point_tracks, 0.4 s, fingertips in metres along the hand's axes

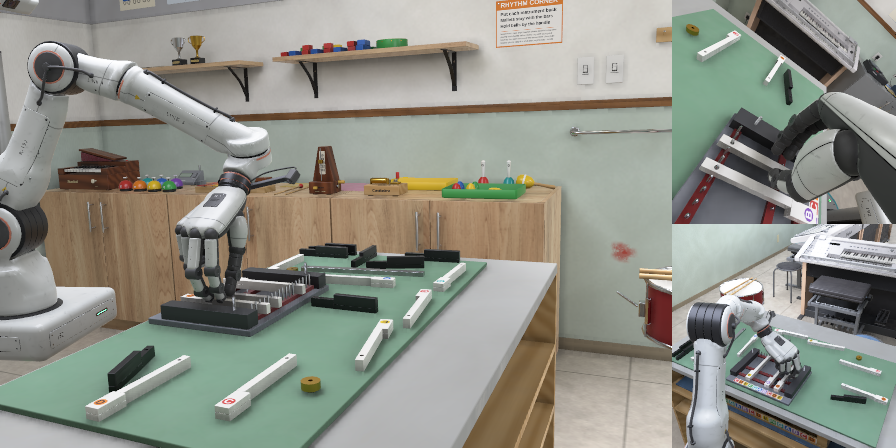R -213 122 1221, 3 99 13, -48 13 -87, 22, tips 21 46 177, 33 87 178, 9 92 179, -14 58 91, -31 57 82. Base. Camera 387, -4 -98 -17
0: (217.8, 224.4, 1.205)
1: (228.4, 285.6, 1.239)
2: (214.2, 290.4, 1.202)
3 thumb: (0.021, 0.046, 0.177)
4 index: (0.033, 0.087, 0.178)
5 middle: (0.009, 0.092, 0.179)
6 ring: (-0.014, 0.058, 0.091)
7 little: (-0.031, 0.057, 0.082)
base: (0.000, 0.000, 0.000)

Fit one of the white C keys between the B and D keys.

0: (217.5, 219.9, 1.204)
1: (227.8, 281.4, 1.237)
2: (214.2, 285.8, 1.202)
4 index: (0.033, 0.088, 0.178)
5 middle: (0.009, 0.087, 0.178)
6 ring: (-0.014, 0.058, 0.093)
7 little: (-0.030, 0.055, 0.085)
